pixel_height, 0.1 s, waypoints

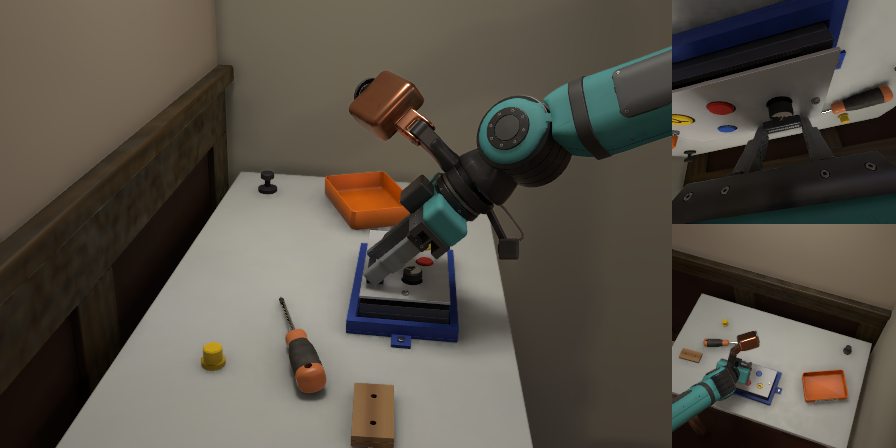R 61 407 777, -68 72 8, -12 -1 -99, 46. Camera 470, 1 42 91, 100 -3 0

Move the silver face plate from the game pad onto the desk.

R377258068501499500490
